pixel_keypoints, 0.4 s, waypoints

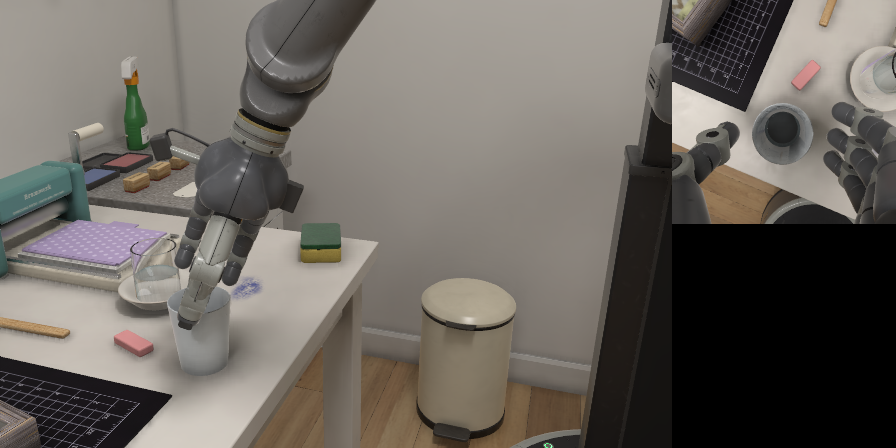R -154 67 759, -39 86 33, -2 -36 93, 95, tips 0 -60 176, 30 58 178, 0 58 178, -30 59 178. Camera 448, 0 -93 -37

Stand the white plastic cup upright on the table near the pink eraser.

R412335457367511460383460460t500500500m500500500r500500500
